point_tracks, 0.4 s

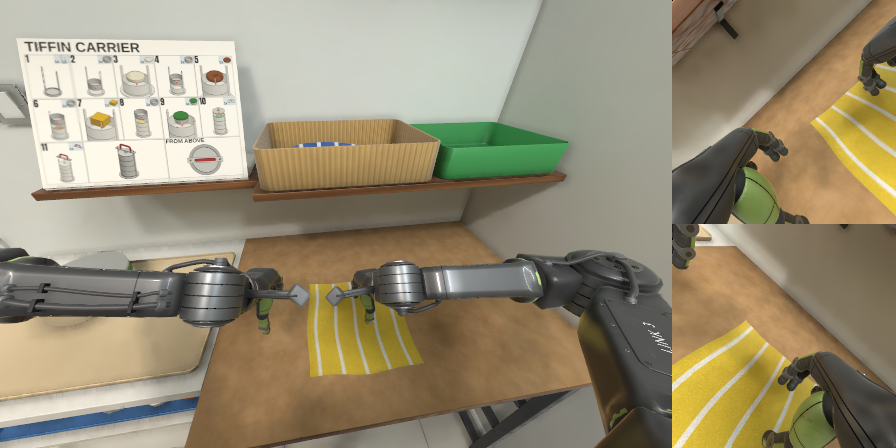R 67 199 549, 1 82 57, -20 -56 80, 57, tips 15 11 124, 24 83 125, 6 83 125, -10 40 66, -21 39 59. L -139 180 483, -1 79 61, 0 61 -79, 76, tips 15 -1 124, 24 -92 125, 7 -92 125, -10 -40 66, -22 -39 59. Base. Head -9 34. Camera 1313, 0 -82 -57
0: (365.7, 270.0, 0.480)
1: (367.3, 318.5, 0.518)
2: (357.8, 291.7, 0.580)
3: (0.015, 0.011, 0.124)
4: (0.024, 0.083, 0.125)
5: (0.006, 0.083, 0.125)
6: (-0.010, 0.040, 0.066)
7: (-0.021, 0.039, 0.059)
10: (259.8, 269.4, 0.410)
11: (264.9, 328.3, 0.445)
12: (275.3, 287.9, 0.521)
13: (0.015, -0.001, 0.124)
14: (0.024, -0.092, 0.125)
15: (0.007, -0.092, 0.125)
16: (-0.010, -0.040, 0.066)
17: (-0.022, -0.039, 0.059)
base: (0.000, 0.000, 0.000)
head: (-0.150, 0.602)

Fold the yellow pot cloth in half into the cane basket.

0: (386.3, 266.7, 0.468)
1: (387.6, 318.6, 0.501)
2: (373.5, 288.0, 0.571)
3: (0.015, 0.005, 0.124)
4: (0.024, 0.088, 0.125)
5: (0.006, 0.088, 0.125)
10: (284.8, 271.1, 0.419)
11: (287.6, 329.9, 0.451)
12: (294.7, 290.3, 0.529)
17: (-0.021, -0.038, 0.059)
